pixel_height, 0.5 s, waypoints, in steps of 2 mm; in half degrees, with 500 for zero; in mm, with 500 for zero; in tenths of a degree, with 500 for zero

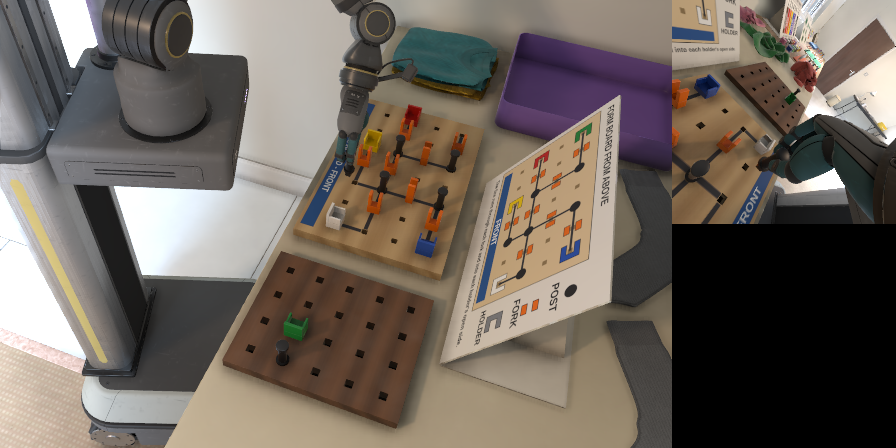R 65 687 752, 0 100 0, -33 0 -94, 5, tips 13 30 104, 18 51 105, 3 45 105. Base. Camera 1573, 4 76 65, 100 -6 0

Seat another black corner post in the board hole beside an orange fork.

R357159419501500500495t499506498i500496498m500498499 B500500500
